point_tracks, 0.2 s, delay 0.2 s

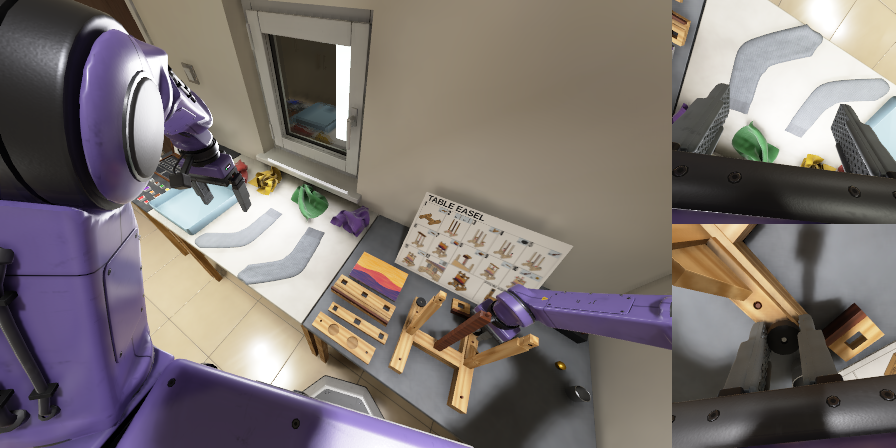R 424 320 674, 0 64 77, -47 -68 57, 28. L -267 -56 546, 0 64 77, -97 -18 15, 94. Base. Camera 787, 0 -64 -77
0: (498.1, 316.5, 0.582)
1: (482.7, 337.2, 0.660)
2: (469.4, 322.0, 0.687)
10: (203.3, 157.5, 0.455)
11: (204.8, 196.4, 0.555)
12: (246.8, 204.0, 0.538)
base: (0.000, 0.000, 0.000)

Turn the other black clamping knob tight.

0: (498.0, 316.3, 0.582)
1: (475.2, 332.3, 0.669)
2: (476.5, 326.3, 0.680)
10: (203.3, 157.4, 0.455)
11: (204.8, 196.3, 0.555)
12: (246.8, 203.9, 0.538)
